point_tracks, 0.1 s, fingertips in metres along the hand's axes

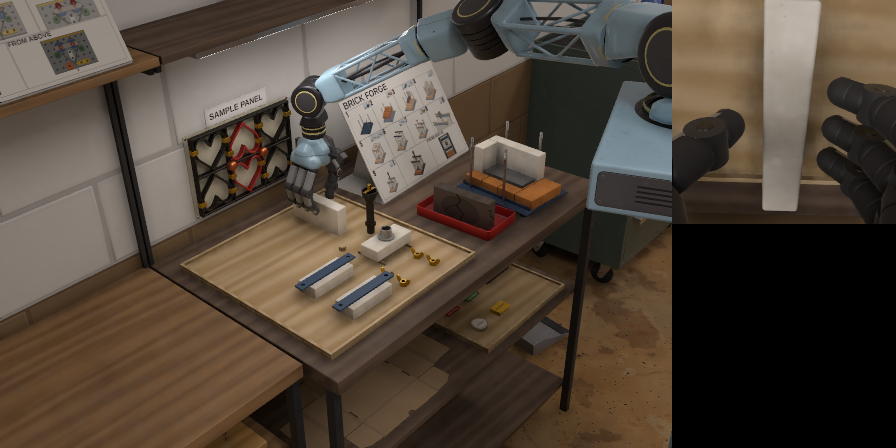R -47 -69 2017, 4 86 50, -70 39 -61, 58, tips 0 -42 175, 30 39 178, 0 39 178, -30 39 178. Base. Camera 1052, -5 -86 -51
0: (314.3, 154.3, 1.957)
1: (327.6, 191.0, 2.041)
2: (306.2, 202.1, 1.994)
3 thumb: (0.000, -0.042, 0.175)
4 index: (0.030, 0.039, 0.178)
5 middle: (0.000, 0.039, 0.178)
6 ring: (-0.030, 0.039, 0.178)
base: (0.000, 0.000, 0.000)

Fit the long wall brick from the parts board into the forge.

0: (314.7, 157.7, 1.961)
1: (327.8, 194.0, 2.046)
2: (306.3, 205.2, 1.998)
5 middle: (0.000, 0.040, 0.178)
